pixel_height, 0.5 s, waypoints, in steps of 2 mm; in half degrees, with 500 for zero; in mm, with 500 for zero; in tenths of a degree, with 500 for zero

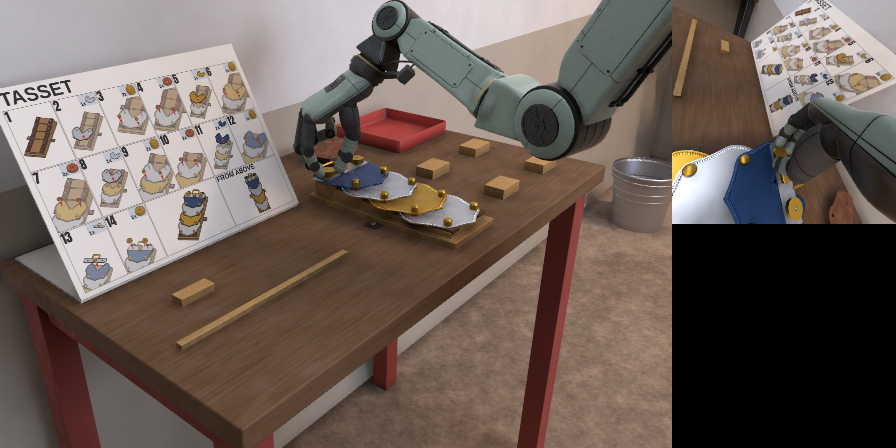R -16 411 1088, 0 100 0, -98 0 -18, 16, tips 19 39 148, 30 75 149, 8 73 150, -13 49 71. Base. Camera 1277, 0 43 90, 100 1 0

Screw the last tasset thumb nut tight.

R328165433500534500484t504529489i498489497m499484494r500502496 B500500500
